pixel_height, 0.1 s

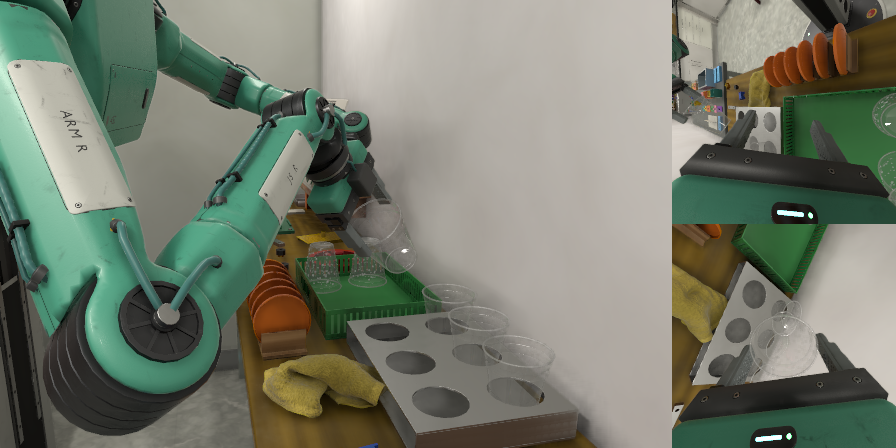R 56 187 781, 50 73 48, 34 -67 66, 88. L -1 225 1100, -21 69 -70, 1 71 70, 78. Base. Camera 452, 0 23 97, 100 0 0

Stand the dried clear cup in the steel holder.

R387228262485498510498 L332207216517495497500 B500500500
